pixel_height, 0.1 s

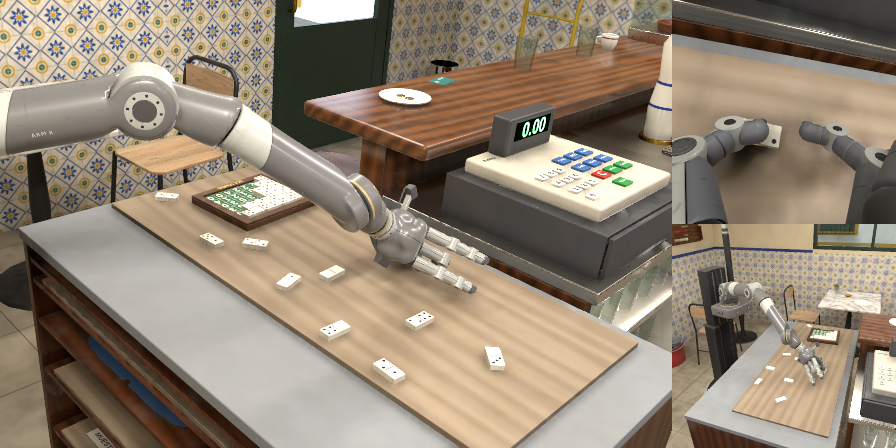R 237 703 1301, 61 63 48, 70 -15 -70, 30, tips 0 -28 157, 30 125 157, 0 26 161, -30 124 157. Base. Camera 738, 3 44 90, 100 -7 0

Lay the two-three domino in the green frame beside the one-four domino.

R413264032484503512501t500500501i500501500m500500500r500500500 B500500500
